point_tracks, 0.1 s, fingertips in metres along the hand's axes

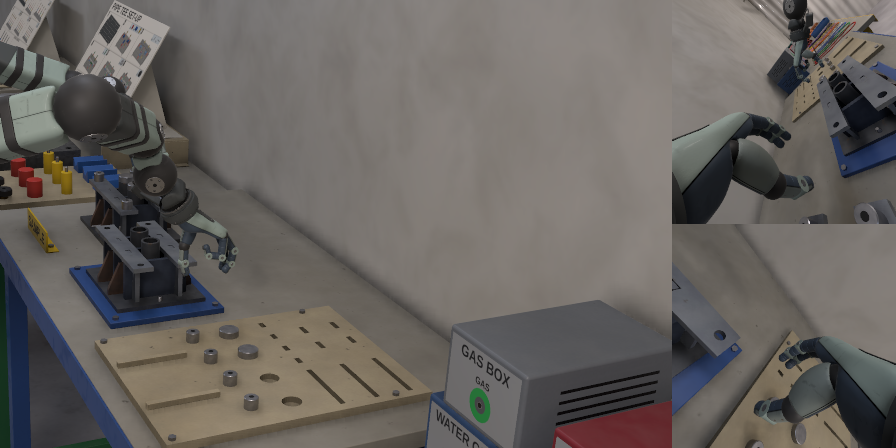R -226 74 1821, -9 94 32, 88 -8 48, 56, tips 13 8 104, 20 76 105, 5 76 105, -8 34 55. L -370 -100 2119, 19 98 9, -72 7 69, 50, tips 13 -8 104, 20 -71 105, 5 -71 106, -8 -34 55. Base. Camera 1645, 7 -94 -33
0: (206.2, 199.8, 1.783)
1: (181.7, 268.8, 1.803)
2: (223.4, 264.4, 1.839)
3 thumb: (0.013, 0.008, 0.104)
4 index: (0.020, 0.076, 0.105)
5 middle: (0.005, 0.076, 0.105)
6 ring: (-0.008, 0.034, 0.055)
10: (136.1, 113.0, 2.108)
11: (138.1, 174.4, 2.143)
12: (159.2, 170.7, 2.095)
13 thumb: (0.013, -0.008, 0.104)
14 index: (0.020, -0.071, 0.105)
15 middle: (0.005, -0.071, 0.106)
16 ring: (-0.008, -0.034, 0.055)
base: (0.000, 0.000, 0.000)

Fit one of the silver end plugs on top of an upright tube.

0: (222.3, 224.5, 1.759)
1: (199.5, 294.4, 1.781)
2: (239.8, 288.8, 1.816)
3 thumb: (0.013, 0.007, 0.104)
4 index: (0.020, 0.073, 0.105)
5 middle: (0.005, 0.073, 0.105)
10: (136.0, 113.1, 2.108)
11: (138.1, 174.6, 2.143)
12: (159.2, 170.9, 2.095)
